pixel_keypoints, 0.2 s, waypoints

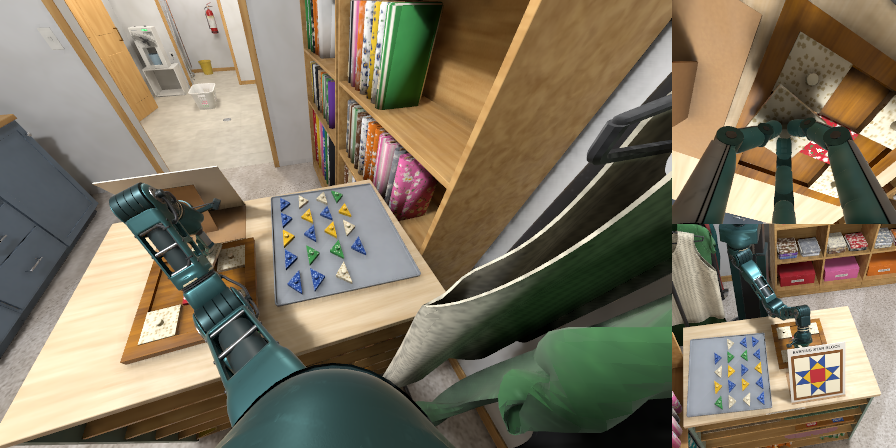R -381 74 632, 0 69 72, 23 70 -68, 9, tips 0 -12 152, 12 7 152, -12 7 151. Base. Camera 1421, 0 -69 -72

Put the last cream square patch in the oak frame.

R307510471334549470334557480t500510494i487493492m512493492 B500500500
